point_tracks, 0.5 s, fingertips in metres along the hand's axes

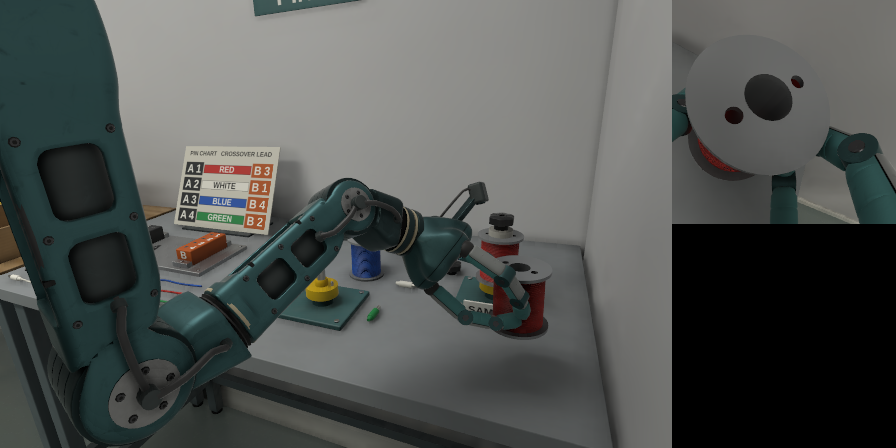R 215 105 509, 77 61 -17, -43 31 -85, 38, tips 0 -66 152, 7 4 151, -7 4 152. Base. Camera 377, -6 -95 -31
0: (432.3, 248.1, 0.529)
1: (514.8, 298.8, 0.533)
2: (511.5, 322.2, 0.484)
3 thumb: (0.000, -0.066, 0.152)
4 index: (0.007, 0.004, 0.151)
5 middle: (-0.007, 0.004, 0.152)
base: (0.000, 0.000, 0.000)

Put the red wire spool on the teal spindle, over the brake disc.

0: (356.1, 201.4, 0.555)
1: (431.8, 245.0, 0.577)
2: (432.7, 257.4, 0.537)
3 thumb: (0.000, -0.049, 0.152)
4 index: (0.001, 0.000, 0.148)
5 middle: (-0.002, 0.001, 0.149)
